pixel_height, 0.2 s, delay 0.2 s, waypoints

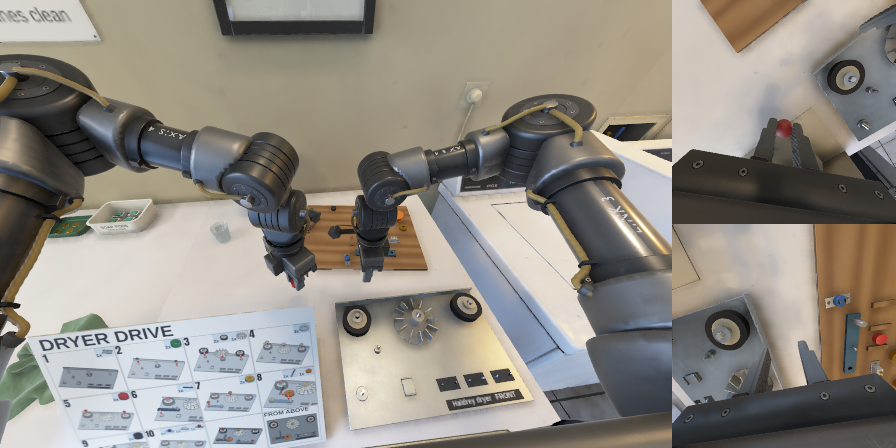R 79 506 347, 0 100 -1, -5 1 100, 39. L -92 441 276, 0 100 0, 70 0 -72, 21. Base. Camera 613, 0 69 72, 100 0 0

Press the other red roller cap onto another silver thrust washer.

R370243086501505500500 L294279171500500499490 B501500501
